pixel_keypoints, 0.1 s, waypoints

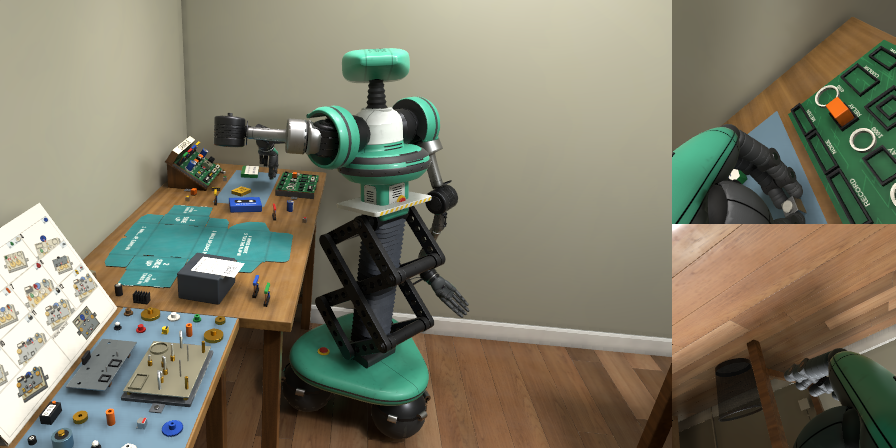R 467 322 2055, 40 41 -82, 54 61 57, 96, tips 15 -12 123, 21 106 124, 4 106 125, -13 107 122, -28 104 102. L -256 -196 2101, -8 91 41, -6 41 -91, 9, tips 15 -32 124, 24 -56 125, 6 -56 125, -9 -40 60, -21 -40 54. Base. Camera 1546, 7 -91 -41

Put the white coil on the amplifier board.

Rt500500500i500500500m500500500r500500500l500500500 L436379498435423501436422496t501489496i499505498m500506497r499499498l500499498 B500500500
